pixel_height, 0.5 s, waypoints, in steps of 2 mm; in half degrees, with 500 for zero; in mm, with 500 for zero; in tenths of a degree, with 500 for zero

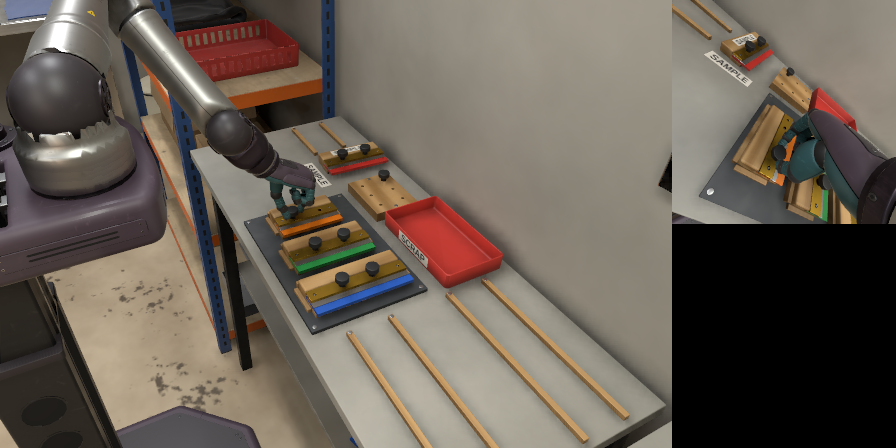R -84 649 893, 0 100 0, 89 0 46, 9, tips 8 28 124, 17 61 126, 7 45 70, -10 41 62, -21 41 56. Base. Camera 1552, 0 61 79, 100 0 0

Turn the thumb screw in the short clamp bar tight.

R292208452500500501509t507494500i499506500m500500499r500500500l500500500 B500500500
